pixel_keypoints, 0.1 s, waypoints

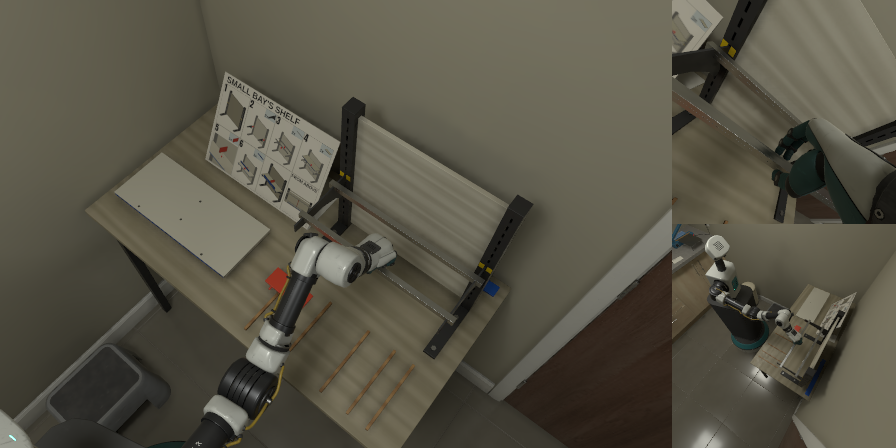R 88 92 1294, 14 48 87, 63 -72 30, 20, tips 14 29 124, 24 63 125, 6 64 125, -10 42 57, -22 42 51. Base. Camera 1410, 2 -52 -86

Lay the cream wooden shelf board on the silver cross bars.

R532522500532564500541550499t500501500i500501500m500500500r500499502l501499503 B500500500
